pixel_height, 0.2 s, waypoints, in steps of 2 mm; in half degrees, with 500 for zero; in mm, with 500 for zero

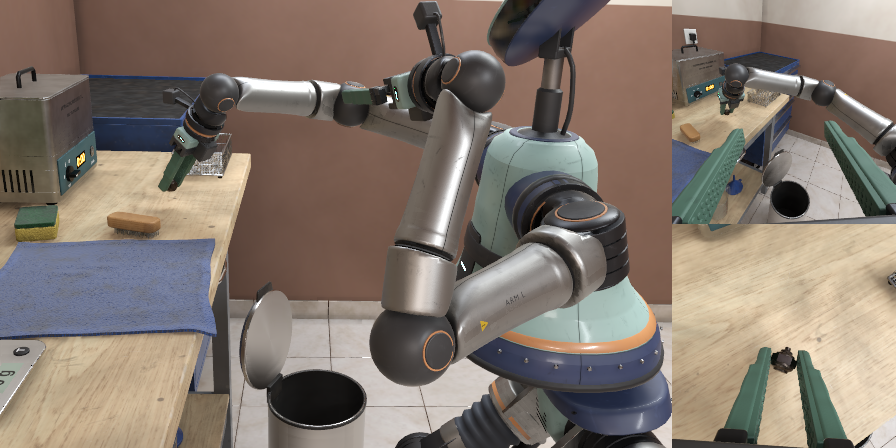R -306 411 1295, -48 82 30, 53 0 85, 25. L 64 162 966, -38 19 90, 88 -21 42, 80. Camera 1364, 1 35 94, 100 -3 0

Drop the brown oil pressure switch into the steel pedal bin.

R171174484500500500475 L378087601
